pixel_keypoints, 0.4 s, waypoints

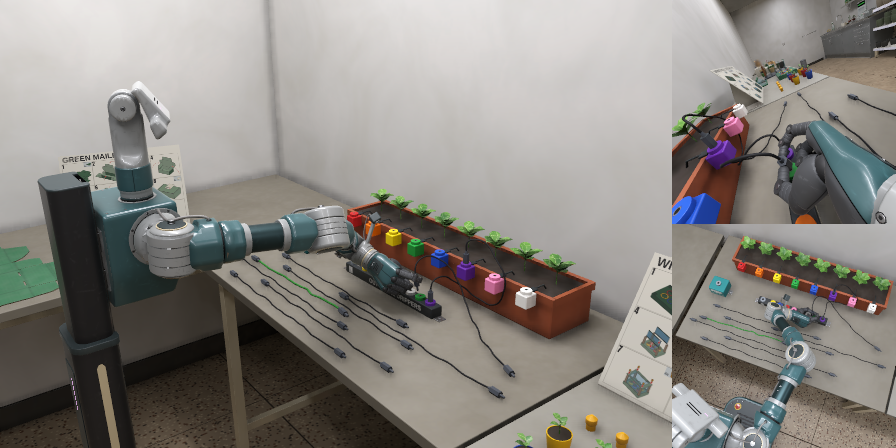R 218 155 1741, 88 43 20, 7 30 -95, 1, tips 16 34 106, 25 56 107, 7 46 63, -11 43 56, -22 42 51. Base. Camera 836, -4 -93 -35

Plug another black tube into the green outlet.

R543560489581585495582589500t504510495i496489492m500499500r500500500l500500500 B500500500
